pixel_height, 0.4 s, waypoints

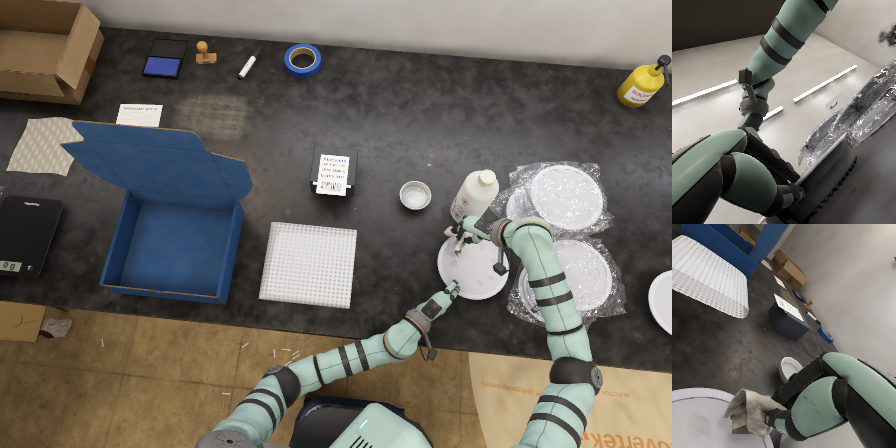R 306 1089 393, -12 99 2, -71 -11 69, 0, tips 12 31 104, 18 43 105, 3 44 105. L 288 1149 278, 58 56 59, -39 83 -41, 2, tips 13 -30 104, 18 -44 106, 4 -46 104. Base. Camera 1185, 0 93 37, 100 0 0

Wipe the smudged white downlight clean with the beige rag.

R460243056496502502500t500501500i500499500m500500500 L453288035499500501498t505466481i497523488m500507497 B500500500
